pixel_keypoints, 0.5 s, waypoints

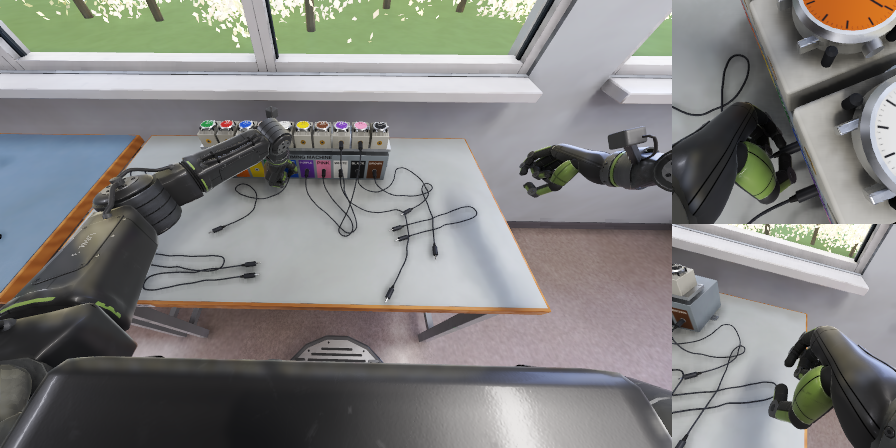R 421 -96 510, -40 38 83, 19 -86 48, 13, tips 17 27 106, 17 67 108, 6 43 74, -10 40 66, -21 39 60. L -149 -159 743, 46 16 87, 87 -27 -41, 0, tips 18 -36 106, 18 -58 108, 6 -43 67, -10 -40 60, -21 -39 54. Base. Head 1 56. Camera 559, 0 -56 -83

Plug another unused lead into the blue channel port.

R753383499685446496681426503t500500500i500500500m501500500r500500500l500500500 L430402505458423506453427505t502483490i504518488m500499496r499498497l500499498 B500500500
